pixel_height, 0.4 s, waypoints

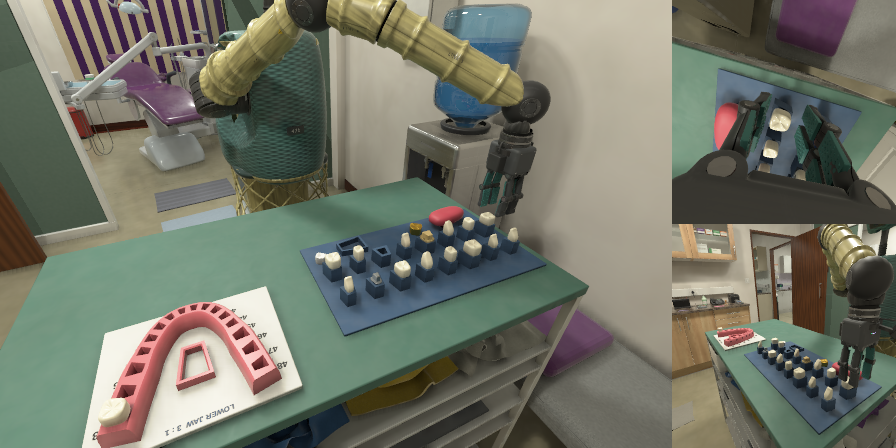R 382 389 696, 0 100 0, 38 0 -93, 43. Base. Camera 478, -1 54 84, 100 2 0

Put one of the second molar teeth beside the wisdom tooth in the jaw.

R492213058500500500500 B500500500
